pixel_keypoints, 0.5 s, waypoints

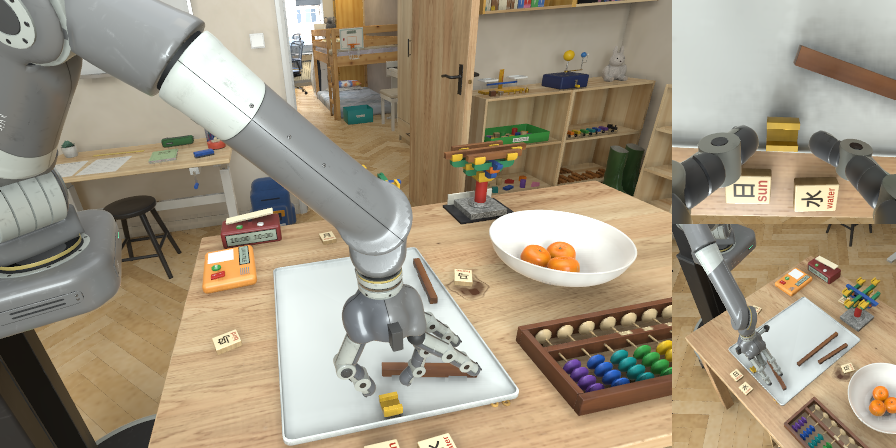R 79 237 604, 11 88 46, 97 -19 13, 38, tips 0 -32 176, 30 124 157, 0 30 178, -30 125 157. Base. Camera 552, -7 -89 -45

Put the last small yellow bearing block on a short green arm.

R546656523534750521567738518t500504500i500500500m500496500r500500500 B500500501
